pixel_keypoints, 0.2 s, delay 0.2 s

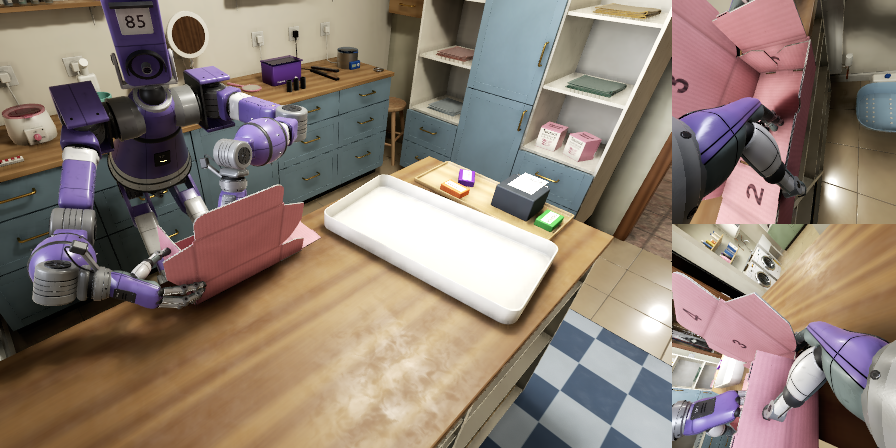R -331 97 849, 53 -35 77, 74 64 -22, 96, tips 15 -7 123, 21 105 124, 4 107 125, -13 107 121. L -270 30 1040, 2 58 81, 13 -81 58, 96, tips 16 8 123, 21 -104 125, 5 -102 126, -12 -107 122. Base. Camera 685, 3 -80 -60

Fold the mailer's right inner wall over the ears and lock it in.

R312598531344535526377585530t500500501i500501501m500499500r501500501 L387479506404493504393544513t500499501i500499500m498495501r500500500 B500500500
